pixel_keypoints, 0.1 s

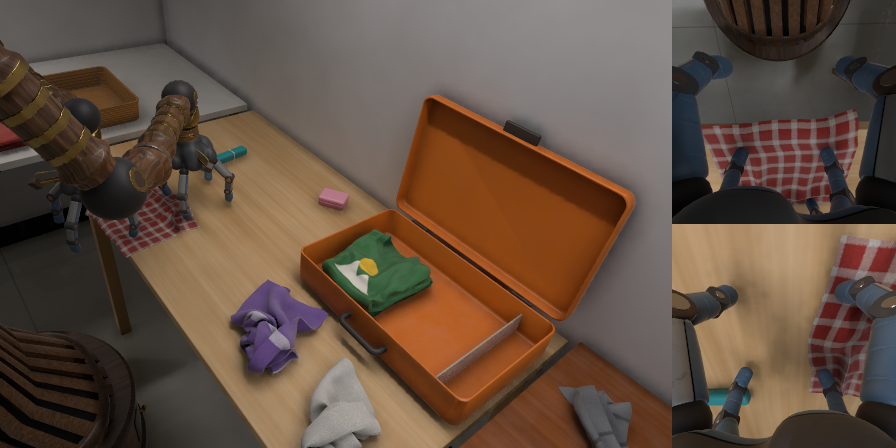R -374 -84 1413, -2 76 65, -99 -10 9, 151, tips 0 -83 179, 89 0 178, 0 87 179, -83 0 179. L -590 0 1275, -15 81 57, -98 -19 1, 164, tips 0 90 179, 90 0 179, 0 -93 179, -95 0 179. Base. Camera 850, 8 -79 -61

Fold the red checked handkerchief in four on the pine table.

R356399500396459500332450501t500497500i504499500m501503500r496500500 L254439499222490499298513499t500504500i504500500m501495500r498499501 B500500500
